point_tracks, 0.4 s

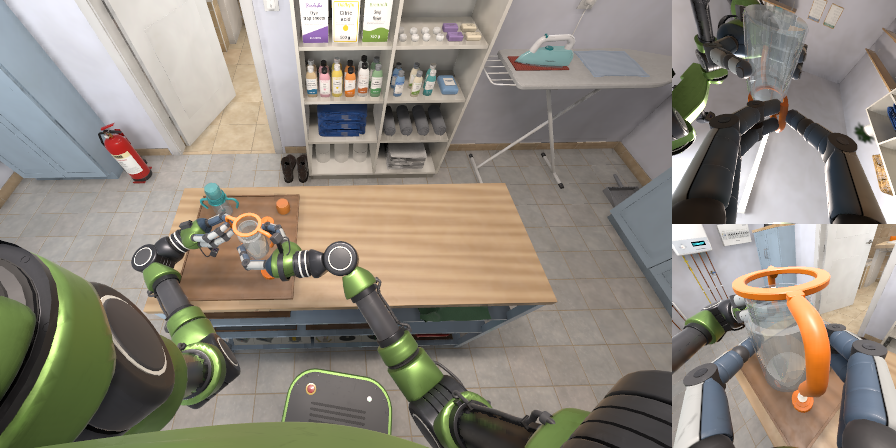R -203 40 705, -78 -37 51, 61 -65 45, 51, tips 0 -34 145, 12 33 146, -12 34 146. L -263 3 707, 90 -19 -39, 14 -73 67, 4, tips 0 10 145, 12 -11 147, -12 -12 146. Base. Camera 907, 0 -54 -84
0: (285.8, 260.5, 0.643)
1: (241.4, 249.4, 0.689)
2: (262.8, 229.7, 0.721)
3: (0.000, -0.034, 0.145)
4: (0.012, 0.033, 0.146)
5: (-0.012, 0.034, 0.146)
10: (193.9, 233.1, 0.754)
11: (230.2, 220.8, 0.715)
12: (226.4, 227.9, 0.699)
13: (0.000, 0.010, 0.145)
14: (0.012, -0.011, 0.147)
15: (-0.012, -0.012, 0.146)
base: (0.000, 0.000, 0.000)

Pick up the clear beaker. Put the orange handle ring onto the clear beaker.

0: (285.8, 260.4, 0.643)
1: (243.7, 247.1, 0.692)
2: (260.5, 231.5, 0.718)
3: (0.000, -0.010, 0.139)
4: (0.012, 0.015, 0.142)
5: (-0.012, 0.013, 0.141)
10: (195.4, 232.8, 0.760)
11: (230.4, 222.4, 0.716)
12: (227.0, 228.3, 0.703)
13: (0.000, -0.001, 0.140)
14: (0.012, 0.000, 0.142)
15: (-0.012, -0.003, 0.142)
